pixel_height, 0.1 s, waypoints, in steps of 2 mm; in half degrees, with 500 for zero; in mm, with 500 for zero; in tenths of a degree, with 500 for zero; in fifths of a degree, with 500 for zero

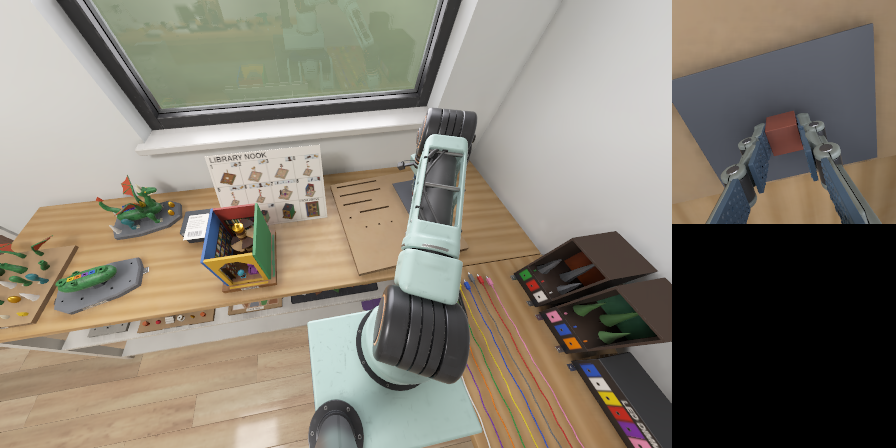R 360 730 684, 17 98 4, -25 1 97, 29. Base. Head -10 55. Camera 1570, 0 82 57, 100 0 0

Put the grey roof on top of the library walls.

R417188427500500501491 B500500500 E502499
